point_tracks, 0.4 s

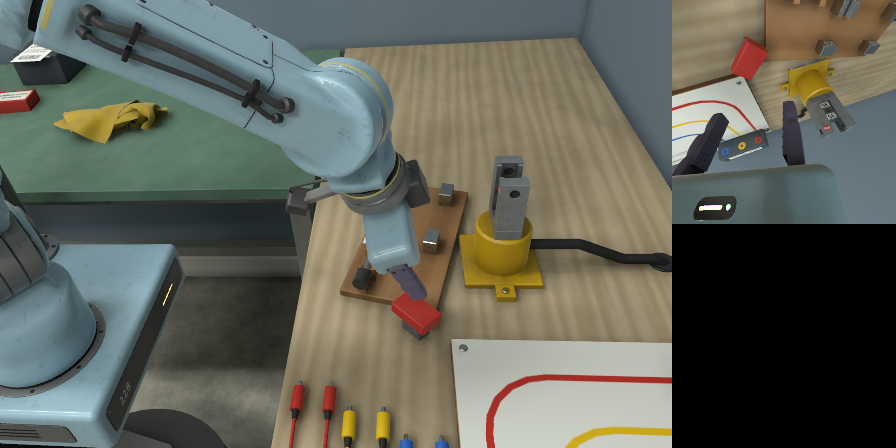R 77 9 601, 40 51 76, -7 -81 58, 66. Base. Camera 1365, -9 -76 -64
0: (365.6, 167.6, 0.510)
1: (410.8, 265.0, 0.576)
2: (399.3, 200.5, 0.626)
base: (0.000, 0.000, 0.000)

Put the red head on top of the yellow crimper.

0: (331.7, 194.5, 0.504)
1: (398.4, 279.1, 0.569)
2: (366.8, 220.8, 0.622)
